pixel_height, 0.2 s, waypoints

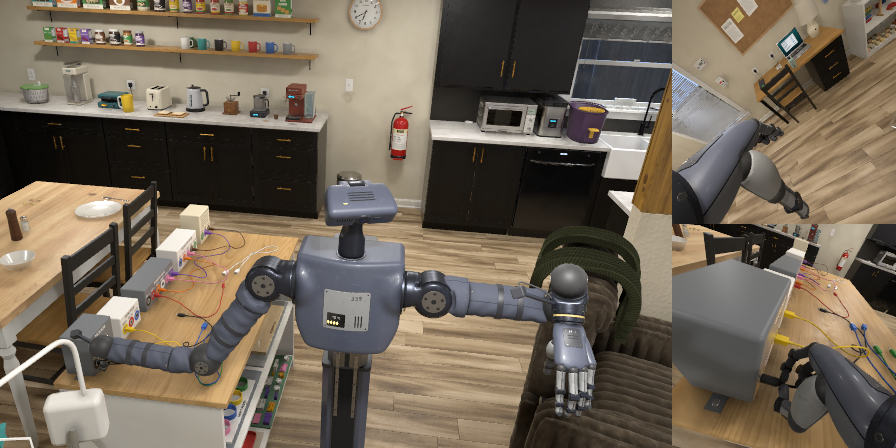R -712 1169 1357, -35 93 9, 24 -1 97, 0, tips 18 37 106, 22 54 107, 7 45 64, -10 43 57, -22 42 52. L 472 726 813, 0 100 0, 11 0 99, 96, tips 15 12 123, 21 -106 124, 4 -106 125, -13 -107 122, -28 -104 102. Base. Camera 1198, 2 42 91, 100 -4 0

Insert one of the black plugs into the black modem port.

R103365031500499501500t501508496i498491495m500500500r500501499l500500499 L555388471500500500500 B500500500
